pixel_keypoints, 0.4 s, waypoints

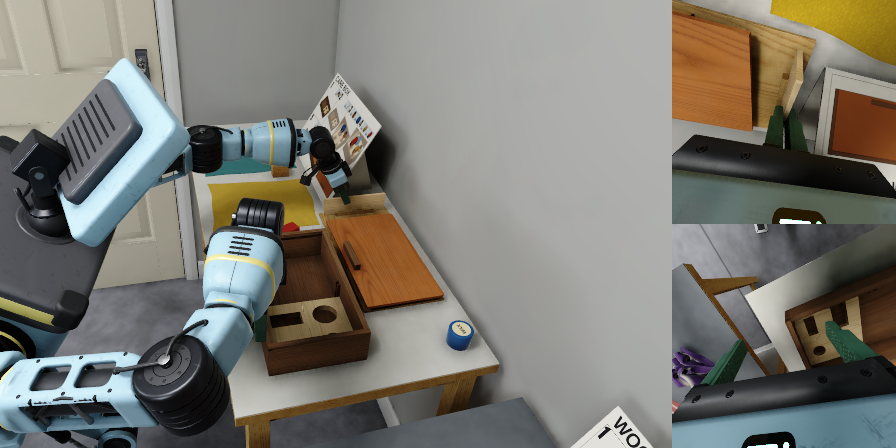R -140 163 1023, -7 81 58, -10 -58 81, 110. L 27 -74 1604, 33 69 64, -28 -58 77, 5. Base. Camera 920, 7 -81 -58

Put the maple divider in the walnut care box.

R424555500 L495384462508432462510436466
